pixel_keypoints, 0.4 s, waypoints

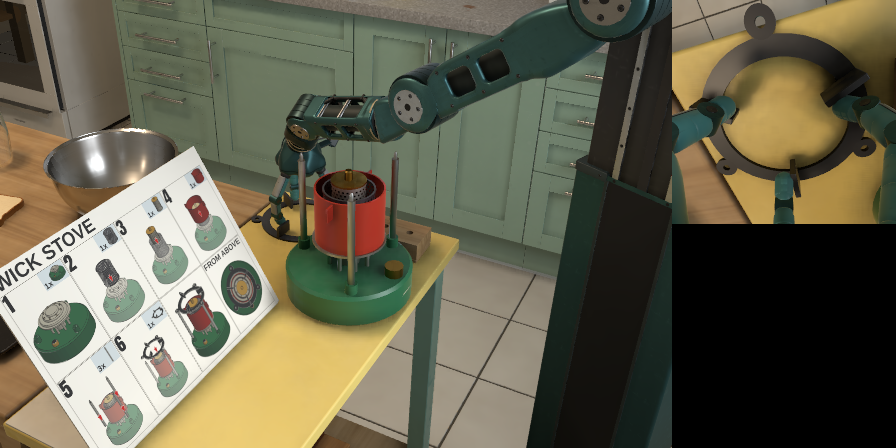R -69 -32 1533, -1 84 55, 28 53 -80, 92, tips 0 -54 152, 47 27 153, -47 27 152. Base. Camera 817, -1 -85 -53

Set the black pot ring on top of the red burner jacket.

R462381496453446491476480496t500500500i500500500m500500500 B500500500
